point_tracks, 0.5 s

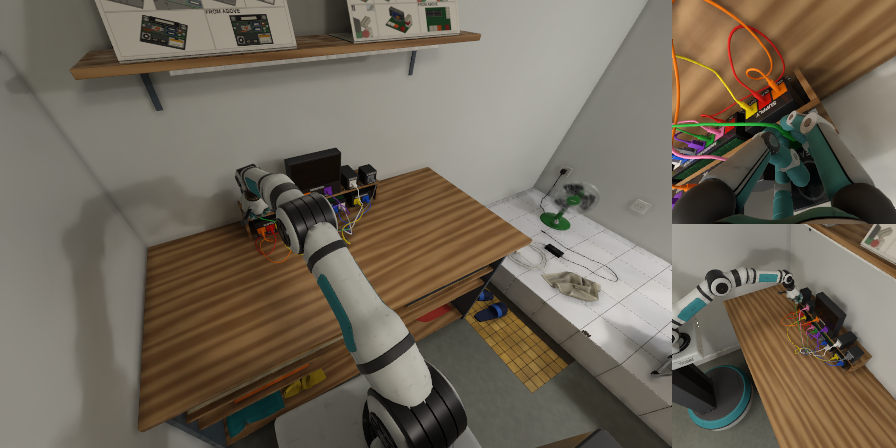R -314 -37 1043, -17 44 88, -40 -85 34, 24, tips 0 28 100, 8 -5 145, 11 11 146, -11 12 146, -9 -5 146. Base. Camera 835, 0 -73 -68
0: (253.2, 198.1, 0.937)
1: (258.1, 218.5, 1.036)
2: (254.8, 209.2, 1.051)
3: (0.000, 0.028, 0.100)
4: (0.008, -0.005, 0.145)
5: (0.011, 0.011, 0.146)
6: (-0.011, 0.012, 0.146)
7: (-0.009, -0.005, 0.146)
base: (0.000, 0.000, 0.000)

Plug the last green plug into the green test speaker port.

0: (252.5, 196.9, 0.939)
1: (257.4, 217.1, 1.038)
2: (253.9, 207.4, 1.053)
4: (-0.008, 0.014, 0.133)
5: (0.003, 0.017, 0.145)
6: (0.001, 0.017, 0.145)
7: (0.010, 0.013, 0.132)
